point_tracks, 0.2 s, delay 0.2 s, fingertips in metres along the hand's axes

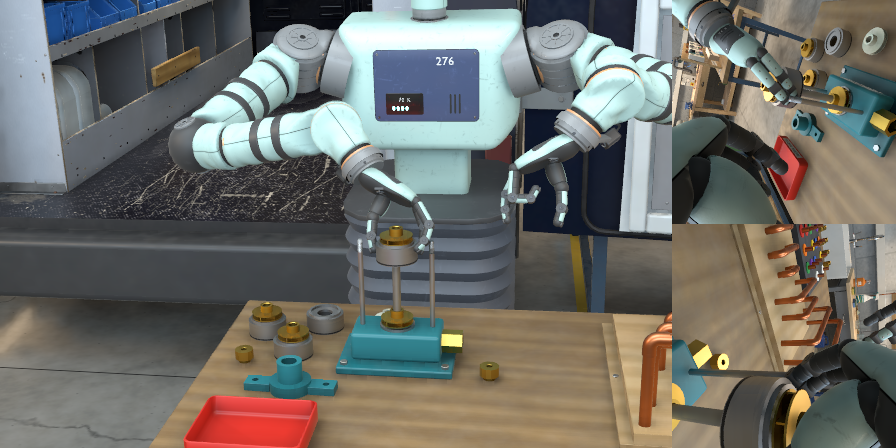R 87 32 1428, -6 97 -23, 98 1 -21, 53, tips 14 6 104, 17 72 105, 3 71 105. L 266 -9 1343, -8 99 -9, 96 5 -27, 37, tips 13 -5 105, 13 -73 105, 5 -37 62. Base. Camera 673, -4 -95 -32
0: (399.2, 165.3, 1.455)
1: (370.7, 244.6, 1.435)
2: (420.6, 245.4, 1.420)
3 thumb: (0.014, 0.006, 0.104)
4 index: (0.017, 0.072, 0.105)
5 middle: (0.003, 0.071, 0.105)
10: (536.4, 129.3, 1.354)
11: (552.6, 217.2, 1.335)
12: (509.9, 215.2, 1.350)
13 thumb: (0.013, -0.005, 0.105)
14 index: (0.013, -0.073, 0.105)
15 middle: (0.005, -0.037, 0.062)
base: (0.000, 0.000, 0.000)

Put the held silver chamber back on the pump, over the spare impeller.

0: (398.8, 170.0, 1.458)
1: (375.5, 249.3, 1.437)
2: (415.1, 249.9, 1.425)
3 thumb: (0.013, 0.026, 0.102)
4 index: (0.017, 0.059, 0.104)
5 middle: (0.004, 0.066, 0.104)
10: (535.9, 129.2, 1.354)
11: (552.3, 217.2, 1.335)
12: (509.4, 215.1, 1.351)
13 thumb: (0.013, -0.004, 0.104)
14 index: (0.013, -0.074, 0.105)
15 middle: (0.005, -0.037, 0.061)
